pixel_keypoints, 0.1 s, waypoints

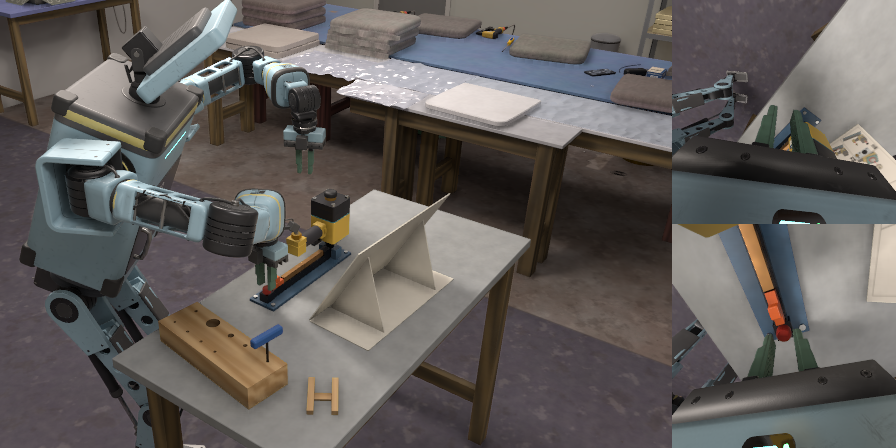R -175 146 1762, -2 88 48, 78 32 -55, 26. L -89 -158 2011, -1 87 49, 98 10 -15, 20. Base. Camera 1042, 2 -88 -48

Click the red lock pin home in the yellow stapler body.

R429525500422580501438591499 L468359499475417500462416500 B500500500
